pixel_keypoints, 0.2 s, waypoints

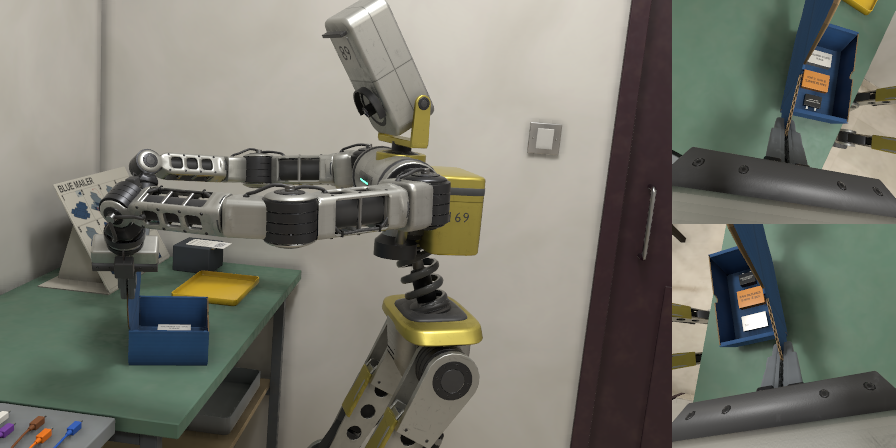R -435 61 1711, 3 95 -31, -98 -3 -18, 2. L -381 123 1406, -14 75 65, 98 3 18, 2. Base. Camera 1376, 7 -98 -19

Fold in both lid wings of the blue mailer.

R318465501314540499307539501 L304526506304598504294598502 B499500500
